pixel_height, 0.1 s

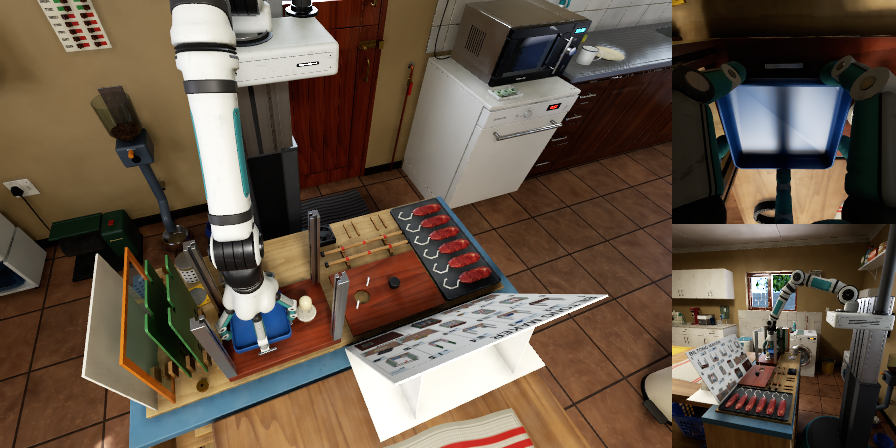R -142 668 301, -1 100 0, 83 1 -56, 119, tips 0 -67 147, 62 -21 147, 40 55 146, -40 54 147, -65 -22 147. Base. Camera 757, 3 76 65, 100 -4 0

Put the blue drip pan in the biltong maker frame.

R257315084499500500485t500507500i485509499m487486500r512486500l519508500 B500500500
